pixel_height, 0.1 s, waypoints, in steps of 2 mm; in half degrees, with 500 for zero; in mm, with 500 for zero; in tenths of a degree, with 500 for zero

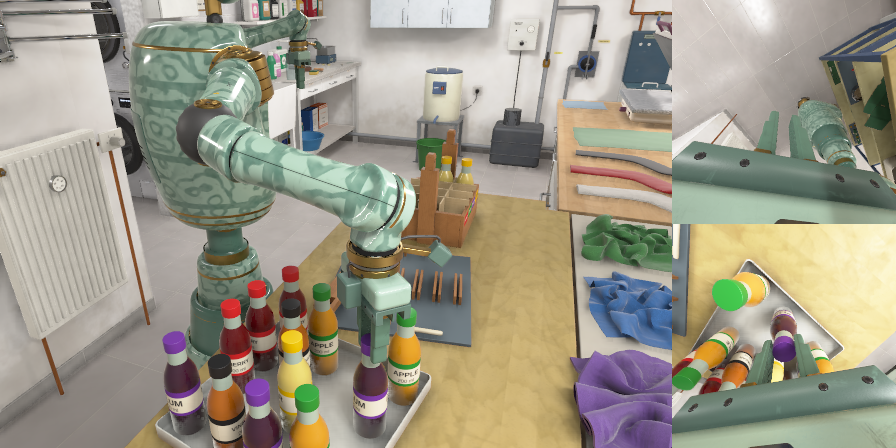R 41 423 522, -1 100 -1, 37 -1 -93, 28. L -136 280 1827, 0 100 0, 42 0 -91, 16. Base. Camera 1440, -1 42 91, 100 2 0

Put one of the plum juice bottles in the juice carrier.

R372313533501499500472 L299084580500500500500 B500500500
